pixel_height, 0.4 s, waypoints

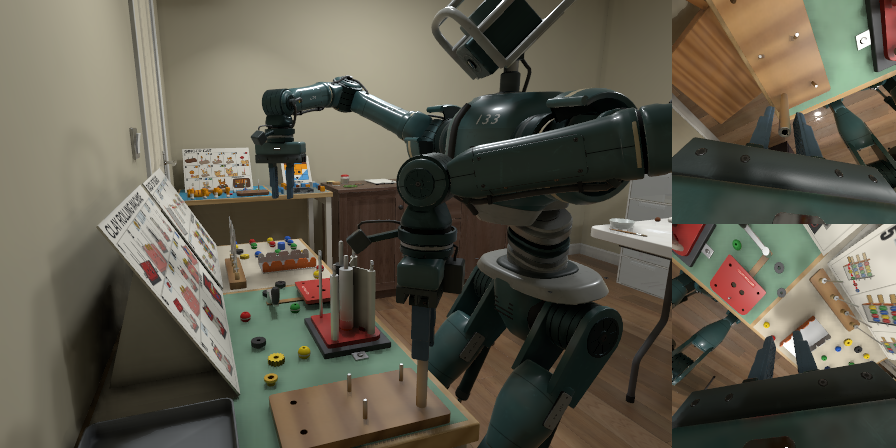R -130 146 1003, 0 100 0, -98 0 21, 26. L 108 267 495, 0 100 0, 38 0 93, 28. Base. Camera 372, 0 22 98, 100 1 0

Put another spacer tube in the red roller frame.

L423341106500500500474 B500500500
